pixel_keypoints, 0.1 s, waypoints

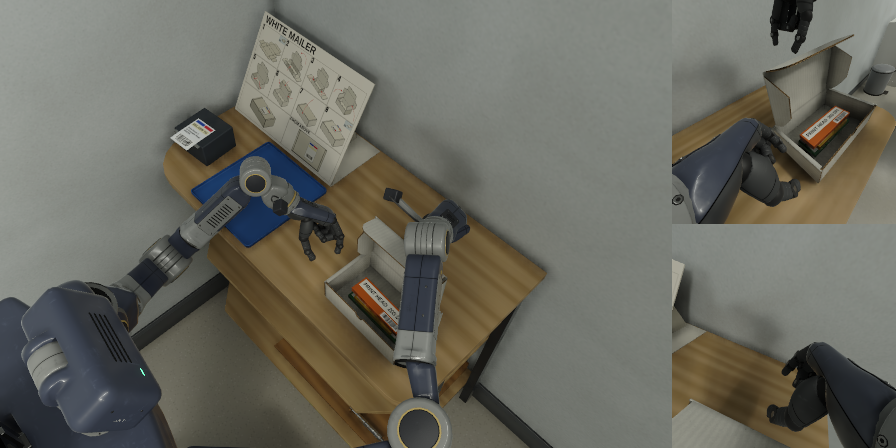R 196 6 1180, -14 28 95, 73 -62 29, 30, tips 15 15 124, 15 78 125, 6 44 75, -10 40 66, -21 39 60. L -25 63 1280, 14 89 44, -96 24 -17, 27, tips 15 -17 124, 15 -76 125, 6 -43 75, -10 -40 66, -21 -39 59. Base. Camera 2019, 0 -60 -80

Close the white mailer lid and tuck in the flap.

R610482504583517504598498503t500501499i500500500m500500500r500500500l501500498 L485483501483559501506549502t500499500i500501500m500500501r500500500l500500500 B499500500
